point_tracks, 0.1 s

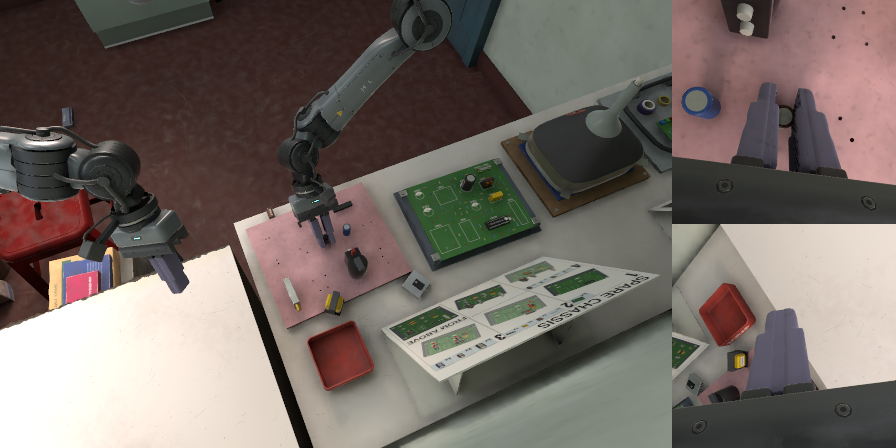R -258 96 730, 28 83 49, -93 11 35, 0. L -23 35 1027, 27 86 44, -90 38 -19, 14. Base. Camera 970, 0 -44 -90
0: (141.0, 220.9, 0.671)
1: (182.2, 281.3, 0.726)
2: (172.3, 282.1, 0.733)
10: (309.4, 191.9, 0.974)
11: (318.0, 241.1, 1.023)
12: (331.6, 235.3, 1.030)
base: (0.000, 0.000, 0.000)

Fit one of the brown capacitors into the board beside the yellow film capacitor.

0: (141.0, 221.0, 0.671)
1: (182.3, 281.3, 0.726)
2: (172.3, 282.1, 0.733)
10: (309.4, 187.2, 0.957)
11: (321.0, 236.3, 1.007)
12: (329.0, 232.9, 1.011)
